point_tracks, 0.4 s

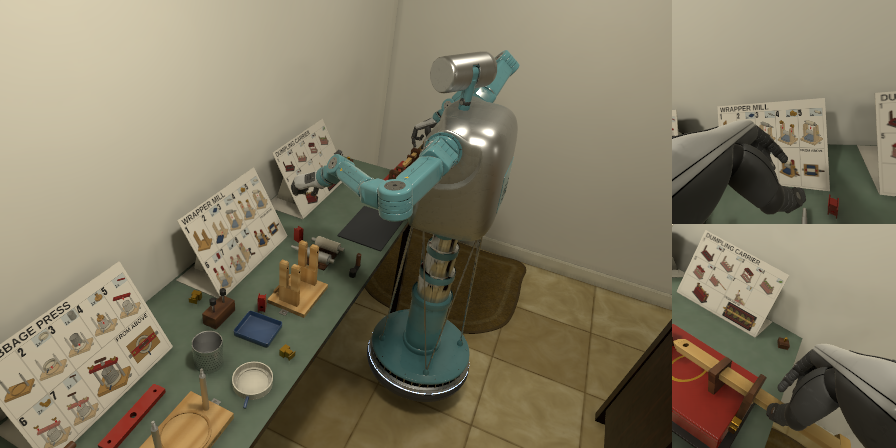R 384 -363 2333, -15 93 33, -88 -28 39, 10, tips 15 30 124, 15 65 125, 6 44 74. L -108 -106 1736, -9 43 90, 100 2 10, 26, tips 15 -19 124, 15 -75 125, 6 -44 74. Base. Camera 1175, 7 -82 -56
0: (423.5, 118.6, 2.293)
1: (421.0, 145.2, 2.328)
2: (415.0, 143.8, 2.339)
3: (0.015, 0.030, 0.124)
4: (0.015, 0.065, 0.125)
5: (0.006, 0.044, 0.074)
10: (305.1, 174.1, 1.628)
11: (310.3, 192.3, 1.738)
12: (297.0, 192.0, 1.734)
13: (0.015, -0.019, 0.124)
14: (0.015, -0.075, 0.125)
15: (0.006, -0.044, 0.074)
base: (0.000, 0.000, 0.000)

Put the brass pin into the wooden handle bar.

0: (429.3, 114.3, 2.344)
1: (425.0, 140.4, 2.371)
2: (419.9, 139.1, 2.380)
3: (0.015, 0.033, 0.124)
4: (0.015, 0.062, 0.125)
10: (305.4, 173.9, 1.629)
11: (310.6, 192.2, 1.739)
12: (297.2, 191.8, 1.734)
15: (0.006, -0.044, 0.075)
